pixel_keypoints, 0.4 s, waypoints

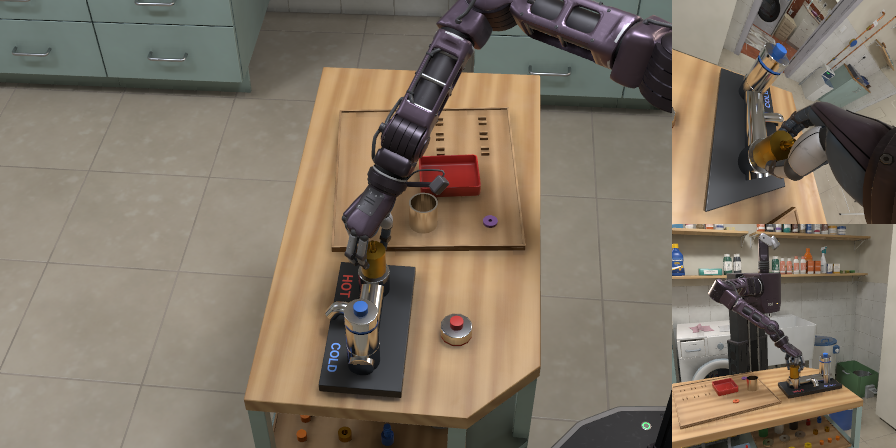R 59 48 1643, 6 70 71, -71 54 -46, 34, tips 13 15 104, 19 62 105, 5 61 105, -9 36 47, -18 35 43. Base. Camera 1319, -6 -70 -72

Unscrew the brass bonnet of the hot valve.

R533464500539529501533555501t501519496i499488498m500490497r500500500l500500500 B500500500
